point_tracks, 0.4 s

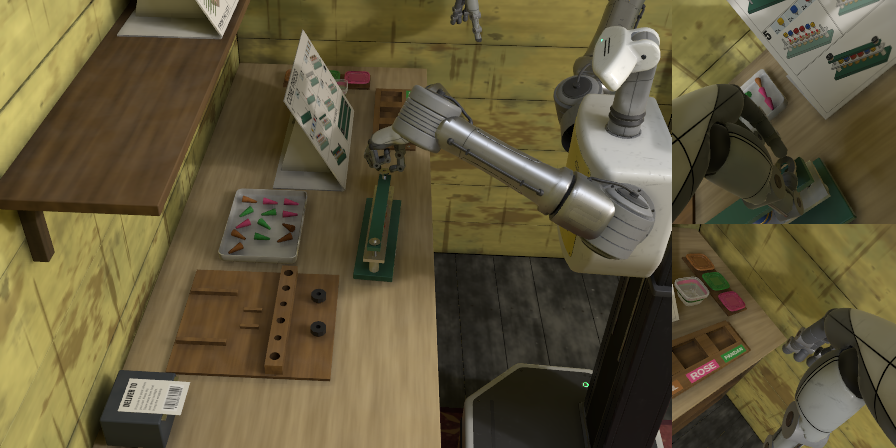R 346 -521 2068, 0 79 61, -31 -58 75, 104, tips 9 -10 133, 25 112 135, 7 113 135, -11 113 131. L 122 -133 1918, 0 79 61, 98 11 -15, 8, tips 17 -34 123, 18 -69 124, 7 -48 68, -11 -47 60. Base. Camera 1189, 0 -79 -61
0: (469.6, -16.9, 1.994)
1: (475.1, 36.6, 2.021)
2: (455.0, 18.4, 2.114)
3: (0.009, -0.010, 0.133)
4: (0.025, 0.112, 0.135)
5: (0.007, 0.113, 0.135)
6: (-0.011, 0.113, 0.131)
10: (386.2, 126.8, 1.844)
11: (390.1, 169.5, 1.915)
12: (378.7, 168.4, 1.920)
13: (0.017, -0.034, 0.123)
14: (0.018, -0.069, 0.124)
15: (0.007, -0.048, 0.068)
16: (-0.011, -0.047, 0.060)
base: (0.000, 0.000, 0.000)

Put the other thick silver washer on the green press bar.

0: (469.6, -16.8, 1.994)
1: (475.2, 36.6, 2.021)
2: (455.0, 18.4, 2.114)
10: (386.2, 128.1, 1.844)
11: (388.0, 170.6, 1.916)
12: (380.0, 169.7, 1.919)
13: (0.018, -0.043, 0.120)
14: (0.020, -0.060, 0.120)
16: (-0.011, -0.046, 0.061)
